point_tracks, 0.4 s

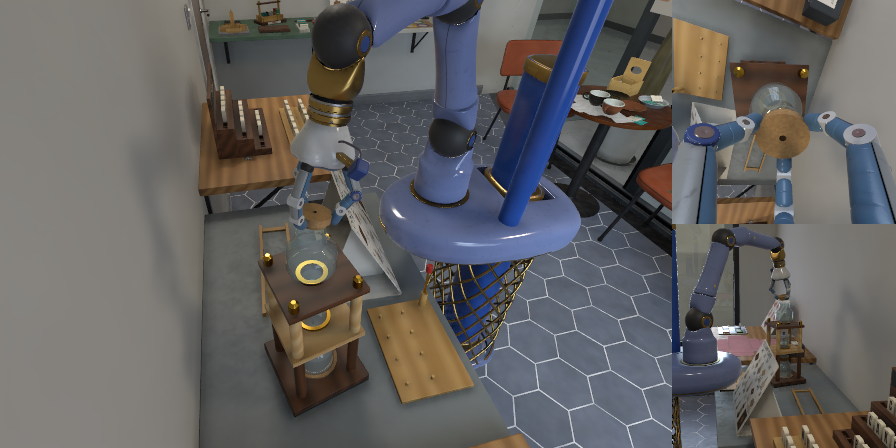R -36 -17 598, -17 84 51, -99 -14 -10, 47, tips 0 -33 146, 27 15 146, -26 15 146. Base. Camera 815, 2 -77 -64
0: (323.9, 138.8, 0.537)
1: (333.1, 215.2, 0.602)
2: (290.5, 209.0, 0.595)
3: (0.000, -0.033, 0.146)
4: (0.027, 0.015, 0.146)
5: (-0.026, 0.015, 0.146)
base: (0.000, 0.000, 0.000)

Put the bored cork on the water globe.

0: (324.3, 142.4, 0.540)
1: (329.0, 217.6, 0.603)
2: (295.7, 212.8, 0.598)
3: (0.000, -0.020, 0.142)
4: (0.014, 0.005, 0.141)
5: (-0.012, 0.005, 0.140)
